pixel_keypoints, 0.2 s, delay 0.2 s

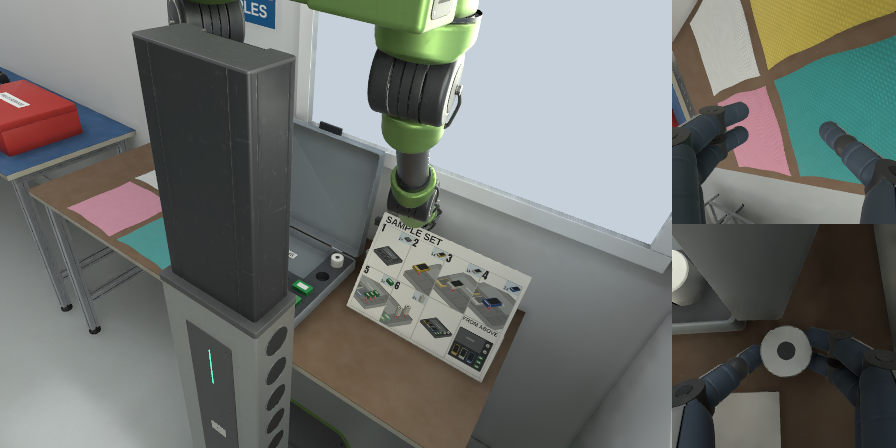R 118 100 1463, -51 47 73, 54 -49 69, 32, tips 0 -24 144, 12 25 146, -12 25 146. L -479 -120 1445, -33 32 89, 34 92 -21, 60, tips 0 39 146, 12 -38 147, -12 -38 147. Base. Camera 982, 9 -80 -59

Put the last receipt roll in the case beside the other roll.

R558516497533546500539536493t500515495i500486496m500487496 L352419500354458501347428499t500500500i500500500m500500500
